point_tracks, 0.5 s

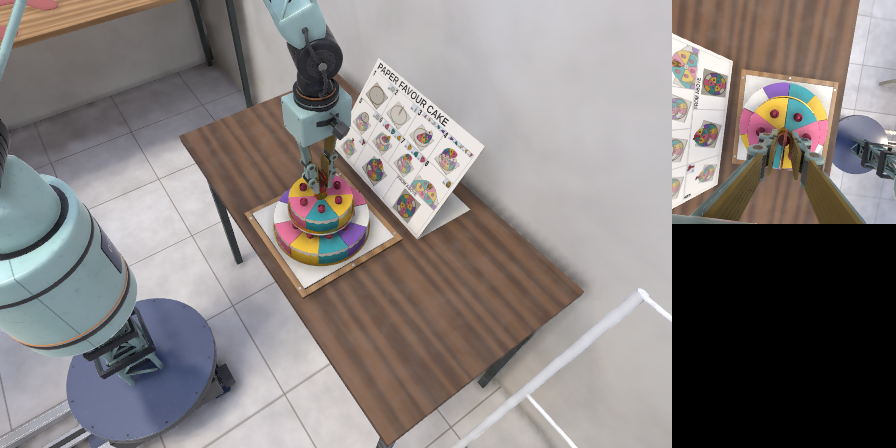R -38 -105 1046, 0 60 80, -83 45 -33, 21. Base. Camera 971, 0 -60 -80
0: (317.4, 141.6, 0.950)
1: (326.3, 175.5, 1.053)
2: (311.7, 182.7, 1.040)
base: (0.000, 0.000, 0.000)

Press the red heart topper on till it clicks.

0: (317.4, 141.0, 0.949)
1: (328.6, 173.8, 1.054)
2: (309.2, 183.3, 1.036)
